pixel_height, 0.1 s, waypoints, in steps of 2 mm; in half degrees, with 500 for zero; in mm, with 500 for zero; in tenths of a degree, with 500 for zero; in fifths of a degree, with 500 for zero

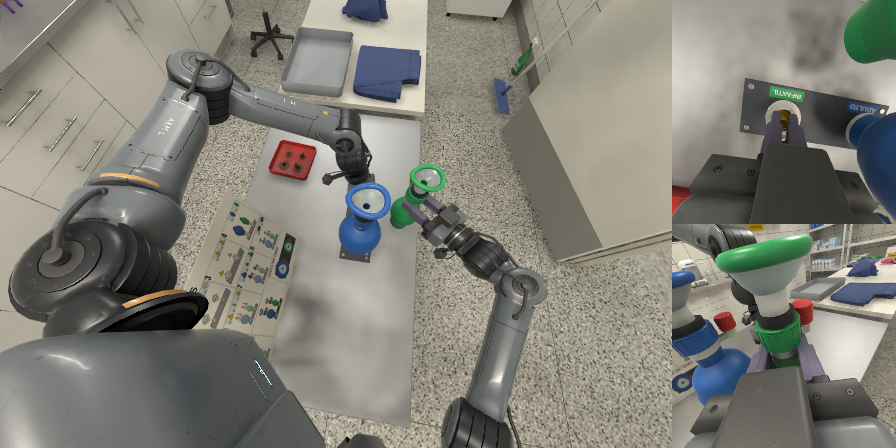R 199 544 293, -61 14 78, 79 0 61, 38. L 90 696 383, 25 97 -4, -15 0 -99, 11. Base. Head 49 67. Camera 1506, 0 92 39, 100 0 0

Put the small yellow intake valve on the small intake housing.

R413199482500500500462 L363197404500500500489 B500500500 E499500
